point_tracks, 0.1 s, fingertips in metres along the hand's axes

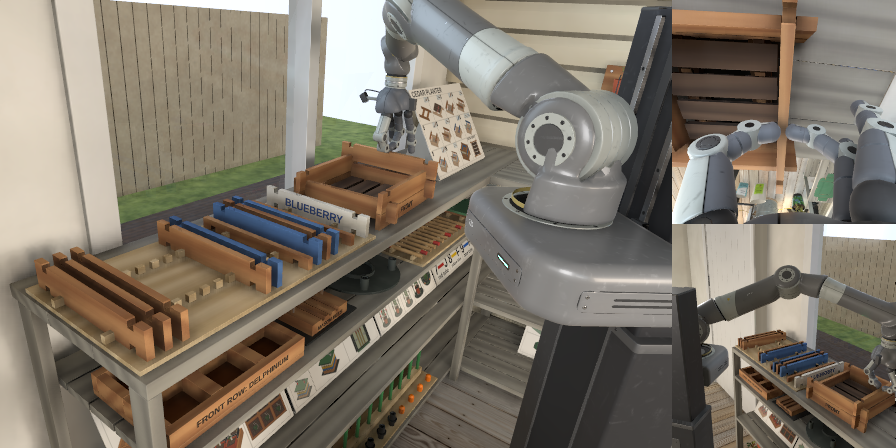R 149 -209 1357, -6 92 38, 54 -29 79, 5, tips 0 -17 158, 30 96 176, 0 12 160, -30 95 176. Base. Camera 448, 6 -92 -39
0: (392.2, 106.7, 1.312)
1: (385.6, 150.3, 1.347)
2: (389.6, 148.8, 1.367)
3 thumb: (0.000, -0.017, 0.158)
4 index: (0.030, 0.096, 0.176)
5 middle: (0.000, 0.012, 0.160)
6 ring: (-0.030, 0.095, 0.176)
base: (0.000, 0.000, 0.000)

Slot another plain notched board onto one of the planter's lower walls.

0: (392.1, 108.0, 1.313)
1: (385.9, 151.4, 1.351)
2: (389.1, 150.2, 1.367)
3 thumb: (0.000, -0.010, 0.155)
5 middle: (0.000, 0.002, 0.154)
6 ring: (-0.030, 0.095, 0.177)
